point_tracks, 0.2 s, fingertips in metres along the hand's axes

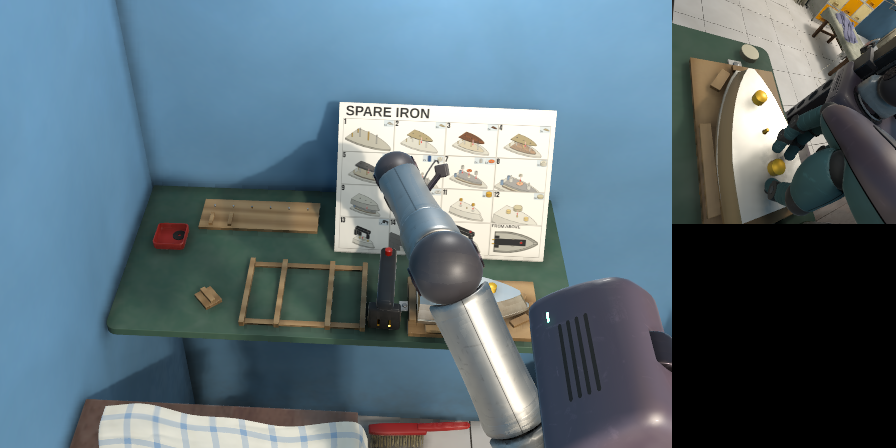R 199 108 1506, 0 74 68, 74 45 -49, 28, tips 15 25 124, 24 67 125, 6 67 125, -10 41 61, -22 40 55. Base. Camera 2014, 0 -74 -67
0: (448.9, 234.6, 1.424)
1: (432.5, 275.5, 1.518)
2: (453.3, 288.1, 1.494)
3 thumb: (0.015, 0.025, 0.124)
4 index: (0.024, 0.067, 0.125)
5 middle: (0.006, 0.067, 0.125)
6 ring: (-0.010, 0.041, 0.061)
7 little: (-0.022, 0.040, 0.055)
base: (0.000, 0.000, 0.000)

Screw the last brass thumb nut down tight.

0: (448.4, 234.1, 1.425)
1: (432.1, 275.5, 1.517)
2: (452.8, 287.4, 1.495)
3 thumb: (0.015, 0.026, 0.124)
4 index: (0.024, 0.068, 0.125)
5 middle: (0.006, 0.068, 0.125)
6 ring: (-0.010, 0.041, 0.062)
7 little: (-0.022, 0.040, 0.057)
base: (0.000, 0.000, 0.001)
